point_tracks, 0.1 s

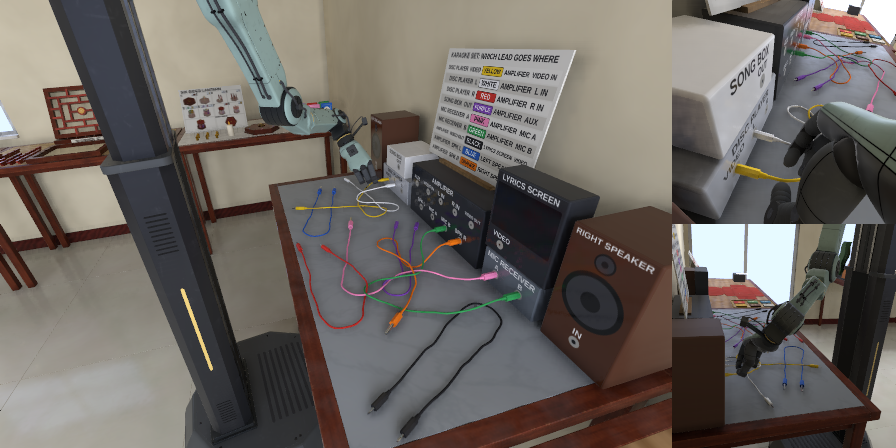R 140 -163 1244, 46 69 56, 18 54 -82, 11, tips 22 35 129, 23 78 130, 8 52 90, -13 48 80. Base. Camera 1310, -6 -87 -49
0: (358.8, 153.5, 1.177)
1: (371.3, 177.6, 1.257)
2: (373.6, 181.2, 1.231)
3: (0.022, 0.035, 0.129)
4: (0.023, 0.078, 0.130)
5: (0.008, 0.052, 0.090)
6: (-0.013, 0.048, 0.080)
base: (0.000, 0.000, 0.000)

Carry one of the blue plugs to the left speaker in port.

0: (352.6, 150.5, 1.160)
1: (364.1, 175.1, 1.244)
2: (367.2, 178.5, 1.218)
3: (0.022, 0.034, 0.129)
6: (-0.013, 0.049, 0.079)
